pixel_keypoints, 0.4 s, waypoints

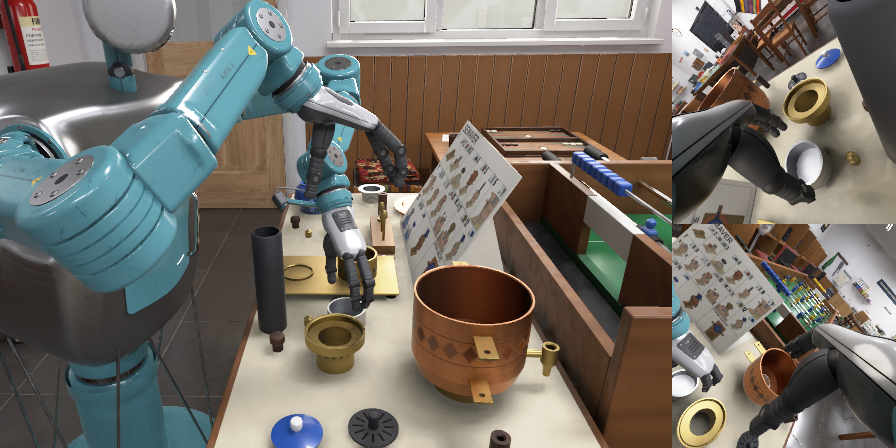R 24 -55 700, 10 91 41, 97 -18 16, 96, tips 15 -12 123, 21 106 124, 4 106 125. L 17 112 894, 3 93 37, -47 -31 82, 86, tips 15 4 124, 24 -97 125, 6 -97 125. Base. Camera 529, -1 -92 -40

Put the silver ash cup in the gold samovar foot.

R508305500t500500500i500500500m500500500 L508530517496604513524643520i500501500m500500500
